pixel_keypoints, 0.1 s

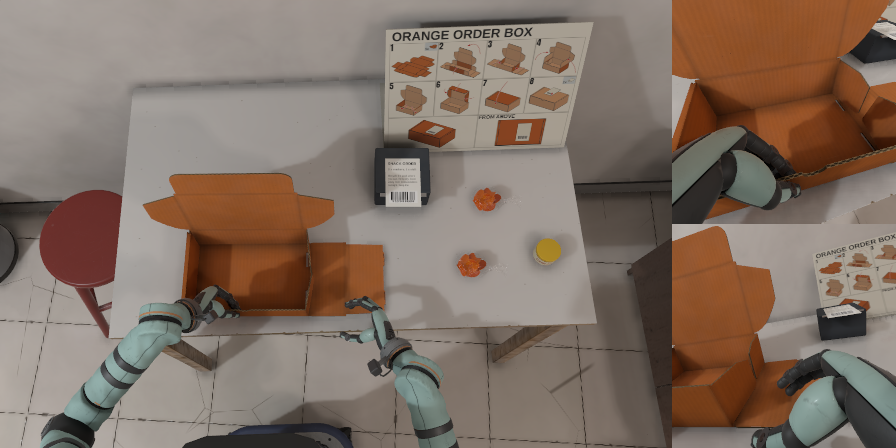R 25 196 1274, -81 2 59, 21 -92 32, 49, tips 13 9 105, 18 70 106, 4 71 105. L -208 181 1294, 63 45 64, 12 75 -65, 0, tips 11 -34 104, 17 -42 103, 5 -48 104. Base. Camera 1326, -3 -34 -94

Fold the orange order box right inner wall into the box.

R566678513509684506515645503t501513498i500494499m500495499 L355586499399630497399619497t506469483i499516491m499510496 B500500500
